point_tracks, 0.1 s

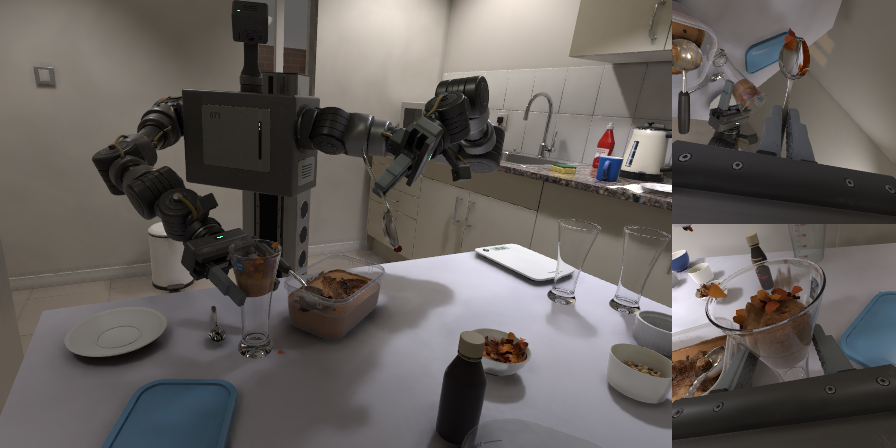R -126 102 635, 71 57 -41, -60 20 -77, 60. L 73 -60 635, -62 63 -46, 12 -51 -85, 7. Camera 404, 6 -95 -29
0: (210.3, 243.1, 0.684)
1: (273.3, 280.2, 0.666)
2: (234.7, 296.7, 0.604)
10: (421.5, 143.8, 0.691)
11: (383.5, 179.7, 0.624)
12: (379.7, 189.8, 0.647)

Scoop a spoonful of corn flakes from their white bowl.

0: (210.2, 243.3, 0.684)
1: (271.2, 281.2, 0.662)
2: (237.4, 295.8, 0.608)
10: (443.0, 161.0, 0.705)
11: (413.0, 199.5, 0.634)
12: (410.1, 207.5, 0.650)
